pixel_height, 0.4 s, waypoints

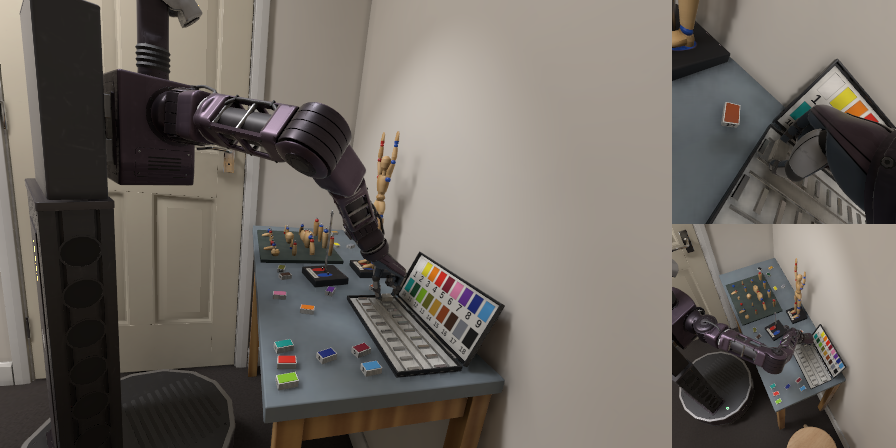R 161 319 697, 0 100 0, 96 0 27, 14, tips 10 21 104, 13 58 105, 5 38 53, -9 36 47, -18 35 43. Base. Camera 345, 3 22 97, 99 -12 0

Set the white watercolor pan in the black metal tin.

R384293025500502500486t502512497i502488497m500500500r500500500l500500500 B500500500
